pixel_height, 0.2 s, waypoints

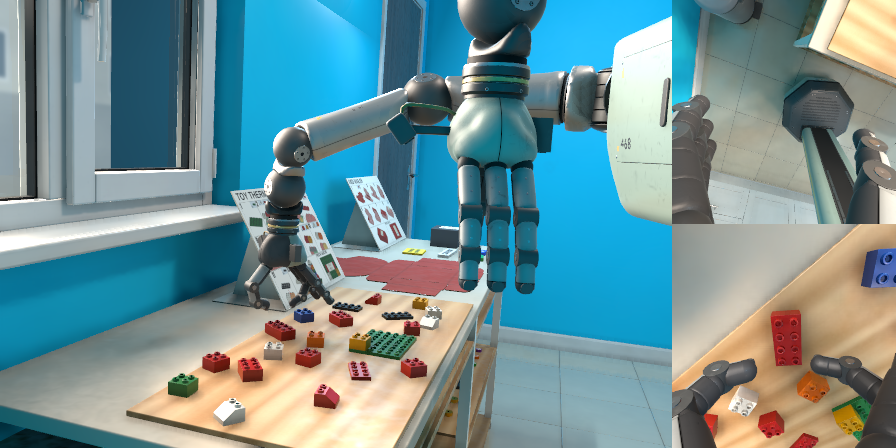R -94 309 1146, -1 100 0, 81 1 59, 44, tips 0 -32 128, 23 103 129, 0 30 131, -23 102 129. L 141 94 566, 0 100 0, 6 0 100, 126, tips 0 76 145, 23 -74 147, 0 -74 147, -23 -74 147. Base. Camera 373, 1 12 99, 100 -5 0

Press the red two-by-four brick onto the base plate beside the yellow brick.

R278307065500500500499t500500500i500499501m500501499r500500500 L480257279 B500500500
